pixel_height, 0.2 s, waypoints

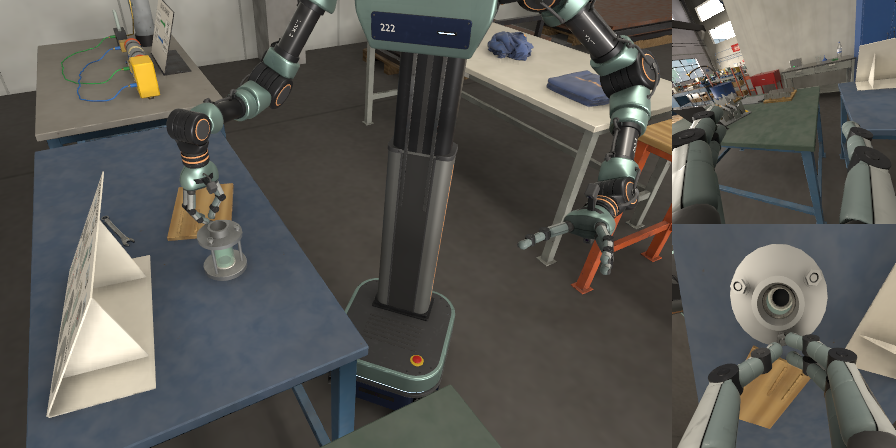R -315 671 930, 0 100 0, -77 0 -64, 3, tips 0 -10 145, 12 9 147, -12 10 146. L 420 561 660, -71 7 -70, -66 28 69, 126, tips 0 75 145, 12 -74 147, -12 -74 147. Base. Camera 808, 0 60 80, 100 0 0

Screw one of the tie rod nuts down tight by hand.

R206216132500483500501t500500500i500501500m500500500 B500500500
